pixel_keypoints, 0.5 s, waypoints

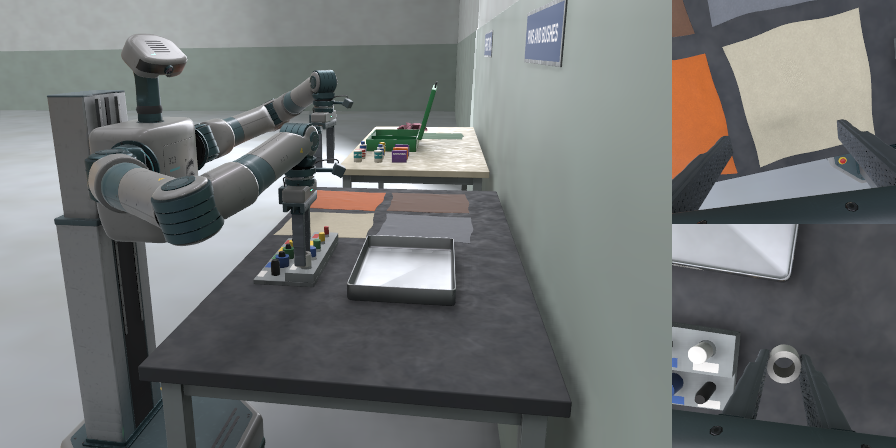R -74 73 1316, 2 96 27, -17 27 -95, 36. L -37 -197 1933, 1 96 28, -26 27 -93, 128. Base. Camera 534, -1 -96 -28

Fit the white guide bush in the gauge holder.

R437458593440528578438532605 L487353500 B500500500
